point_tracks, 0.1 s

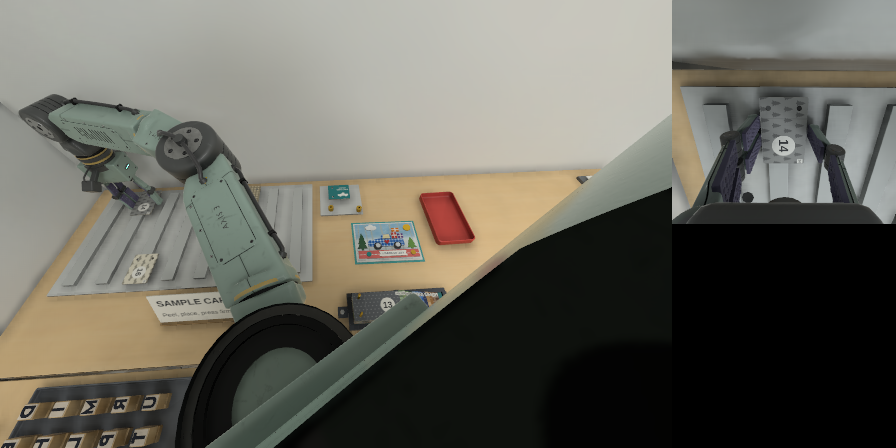R -557 -71 650, 0 57 82, 100 -5 3, 60. Base. Head -33 55. Camera 1323, 0 -57 -82
0: (108.7, 166.4, 0.551)
1: (128.9, 199.2, 0.648)
2: (157.2, 197.9, 0.651)
base: (0.000, 0.000, 0.000)
head: (-0.583, 0.968)

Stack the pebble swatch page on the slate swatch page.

0: (108.7, 166.4, 0.551)
1: (131.0, 199.1, 0.649)
2: (155.1, 198.0, 0.651)
